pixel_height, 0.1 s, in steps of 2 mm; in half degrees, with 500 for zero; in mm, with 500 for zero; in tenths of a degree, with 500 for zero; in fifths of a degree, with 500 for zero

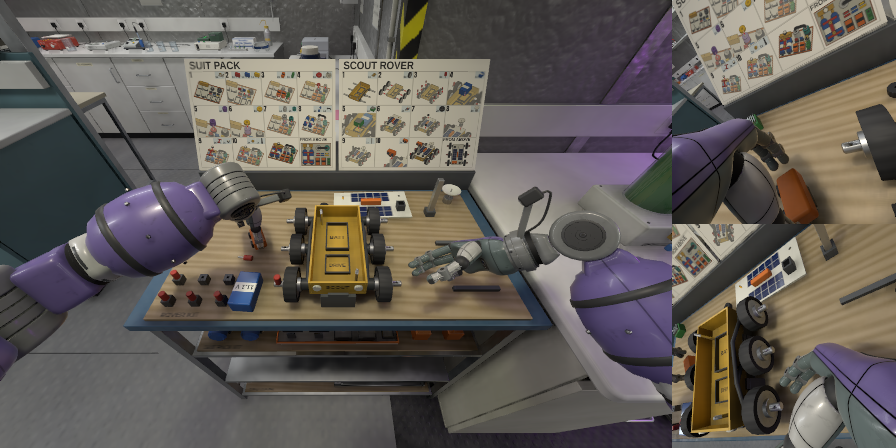R 164 379 256, -90 32 -30, 2 70 71, 76, tips 15 1 124, 24 92 125, 6 92 126, -10 41 66. L -194 425 405, 0 100 0, 42 0 -91, 71, tips 15 -3 124, 24 -89 125, 6 -90 125, -10 -40 66. Base. Head 0 45. Camera 1325, 0 70 71, 100 0 0

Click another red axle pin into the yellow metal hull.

R424271473500500500501t500500500i500500500m500500500r500500500 L256234443500500500482t500493500i500506500m500507500r500500500 B500500500
